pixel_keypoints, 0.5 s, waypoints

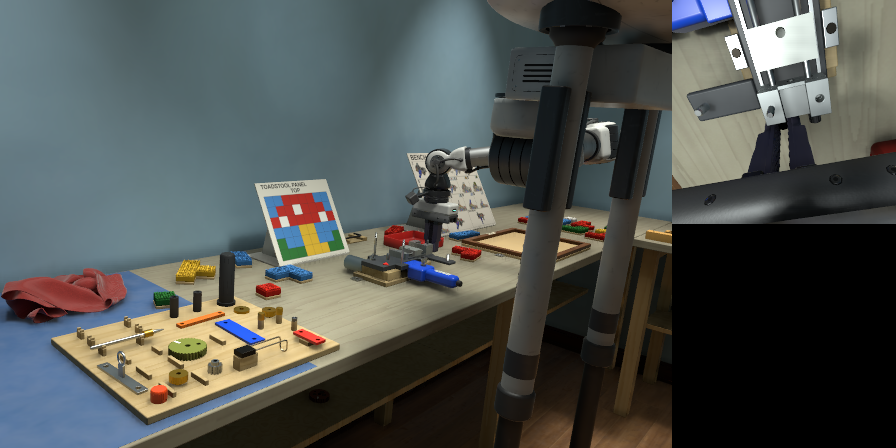R 251 59 1459, -6 98 20, -73 -18 66, 10. Base. Camera 397, 7 -98 -20

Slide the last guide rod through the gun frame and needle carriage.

R599465500600535497587529502 B500500500
